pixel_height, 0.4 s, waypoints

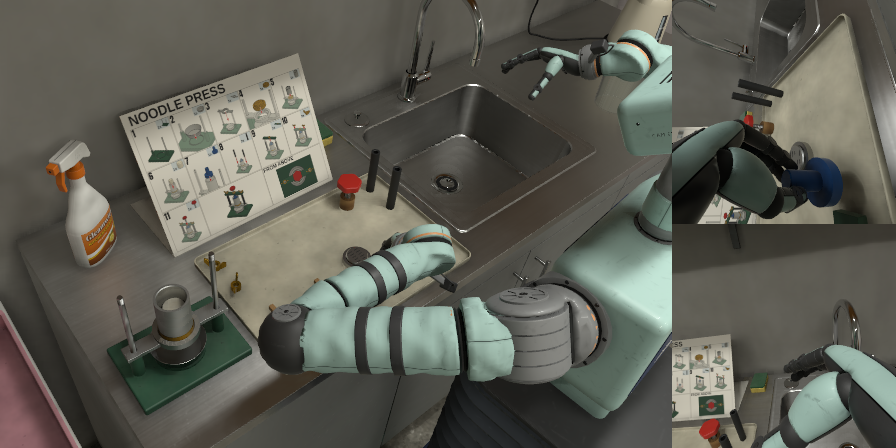R 410 652 1066, -76 60 -26, -35 -3 94, 81, tips 13 -10 103, 18 89 104, 3 90 105. L 159 903 784, -40 92 5, -12 0 -99, 15, tips 12 -25 104, 18 -52 106, 4 -52 105. Base. Camera 996, 6 71 70, 100 -8 0

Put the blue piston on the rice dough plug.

R519080344 L348254156500484500486t502491498i500508498m500502500 B500500500
